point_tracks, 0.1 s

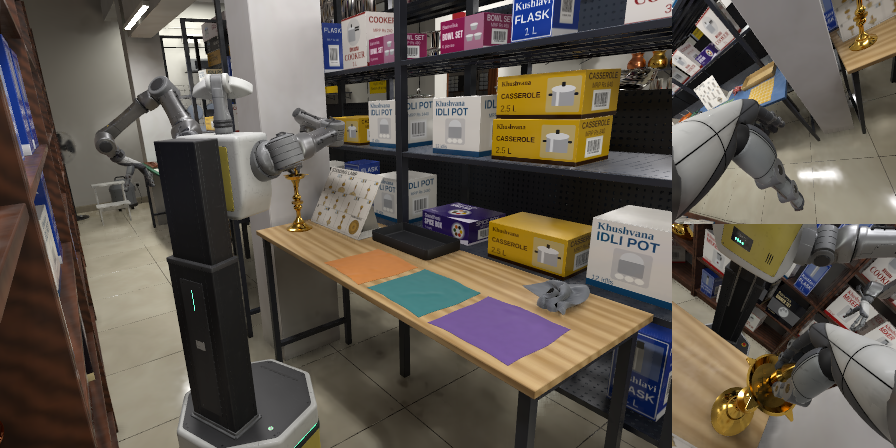R -193 -254 2013, 2 97 25, -80 16 -57, 18, tips 16 33 134, 26 67 135, 6 68 135, -11 47 60. L -890 -170 1930, 6 96 28, -55 26 -79, 104, tips 9 10 133, 25 -112 135, 7 -113 135, -11 -113 131. Base. Camera 597, -6 -96 -28
0: (292.9, 143.5, 1.984)
1: (297.5, 168.8, 2.024)
2: (290.6, 169.6, 2.002)
3: (0.016, 0.033, 0.134)
4: (0.026, 0.067, 0.135)
5: (0.006, 0.068, 0.135)
6: (-0.011, 0.047, 0.060)
10: (133.8, 159.1, 1.896)
11: (126.0, 188.2, 1.880)
12: (151.0, 183.0, 1.979)
13: (0.009, 0.010, 0.133)
14: (0.025, -0.112, 0.135)
15: (0.007, -0.113, 0.135)
16: (-0.011, -0.113, 0.131)
base: (0.000, 0.000, 0.000)

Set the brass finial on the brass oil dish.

0: (292.9, 143.7, 1.984)
1: (296.2, 169.2, 2.020)
2: (292.0, 169.7, 2.007)
3: (0.009, 0.052, 0.128)
4: (0.024, 0.057, 0.132)
5: (0.006, 0.059, 0.132)
10: (133.7, 159.1, 1.896)
11: (125.9, 188.3, 1.880)
12: (150.9, 183.1, 1.979)
